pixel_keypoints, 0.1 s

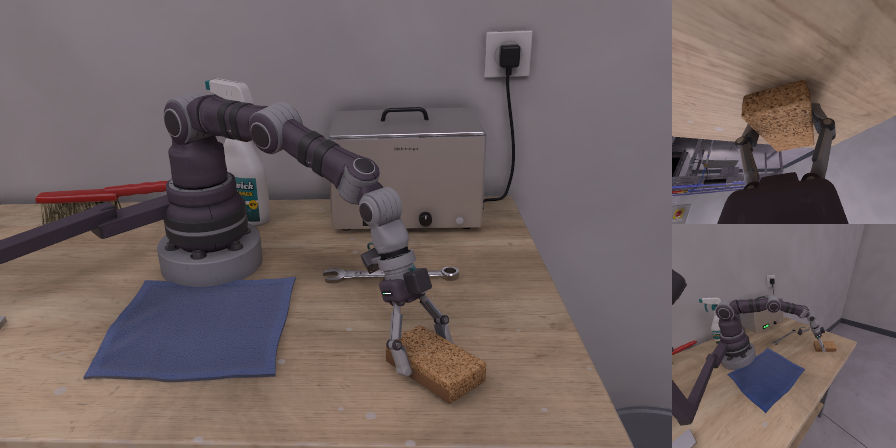R 110 160 782, 29 95 8, 79 -29 54, 61. Camera 497, -5 -91 -41

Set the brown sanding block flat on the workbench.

R562561503557725493618674510
